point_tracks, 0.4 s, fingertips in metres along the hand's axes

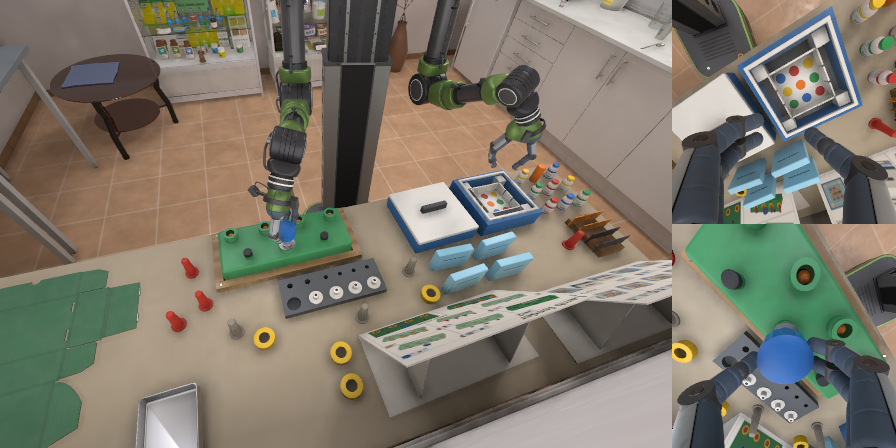R -138 14 839, -4 63 78, 31 -73 61, 50, tips 0 -33 145, 12 33 146, -12 34 147. L 508 -183 941, -4 63 78, 96 24 -15, 44, tips 0 31 145, 12 -30 147, -12 -30 147. Base. Camera 814, 4 -63 -78
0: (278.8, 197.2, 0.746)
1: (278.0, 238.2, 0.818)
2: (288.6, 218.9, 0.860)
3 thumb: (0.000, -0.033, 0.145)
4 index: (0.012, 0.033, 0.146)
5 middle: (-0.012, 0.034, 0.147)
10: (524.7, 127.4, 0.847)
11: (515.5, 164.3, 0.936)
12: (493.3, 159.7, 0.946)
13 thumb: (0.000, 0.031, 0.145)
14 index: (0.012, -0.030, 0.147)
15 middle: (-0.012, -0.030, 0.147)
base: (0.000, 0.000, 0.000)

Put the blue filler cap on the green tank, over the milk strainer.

0: (280.0, 208.4, 0.778)
1: (280.2, 244.8, 0.854)
2: (288.3, 229.8, 0.888)
3 thumb: (0.000, -0.018, 0.142)
4 index: (0.012, 0.021, 0.144)
5 middle: (-0.012, 0.020, 0.145)
10: (524.7, 127.4, 0.847)
11: (515.6, 164.3, 0.936)
12: (493.2, 159.6, 0.946)
14 index: (0.012, -0.031, 0.147)
15 middle: (-0.012, -0.031, 0.147)
